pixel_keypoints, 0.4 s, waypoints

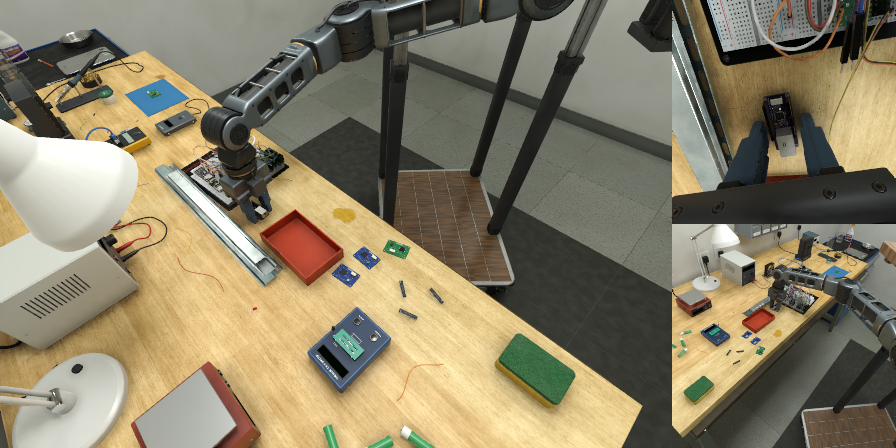R -181 -30 811, 11 66 74, 64 -62 45, 36. Camera 603, -7 -64 -77

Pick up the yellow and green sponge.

R401399458
